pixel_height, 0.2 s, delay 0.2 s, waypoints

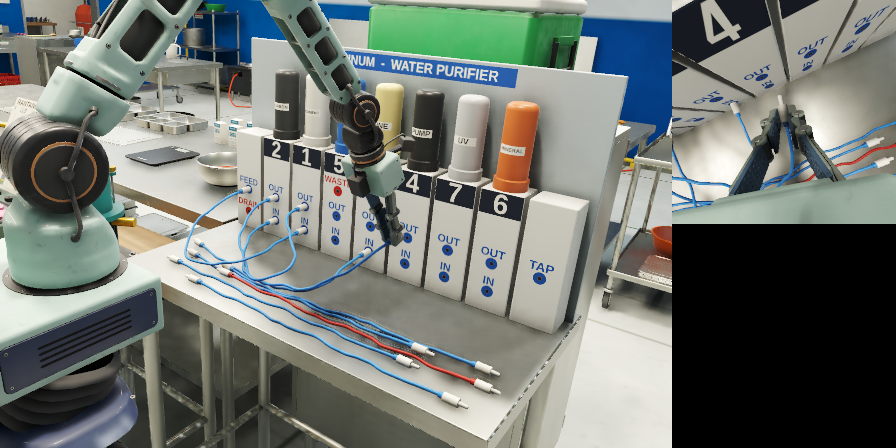R 128 419 1052, 32 91 28, 68 -1 -74, 13. Base. Camera 563, 2 36 93, 100 -5 0

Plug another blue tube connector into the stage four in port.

R391251093500479500487 B500500500
